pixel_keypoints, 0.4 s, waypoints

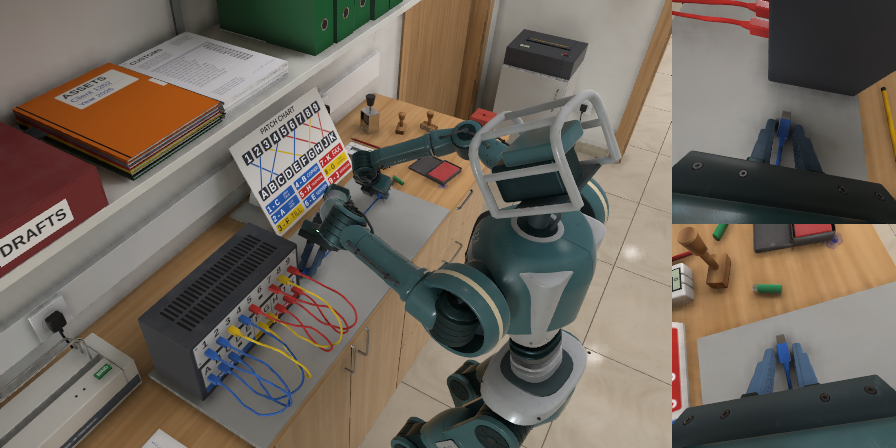R 142 -97 1799, 32 35 88, 81 39 -45, 25. L -77 119 1556, -38 92 11, -81 -38 45, 25. Base. Camera 1150, 0 -75 -66

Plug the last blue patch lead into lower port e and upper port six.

R534430502 L486505501465560501476570501 B500500500
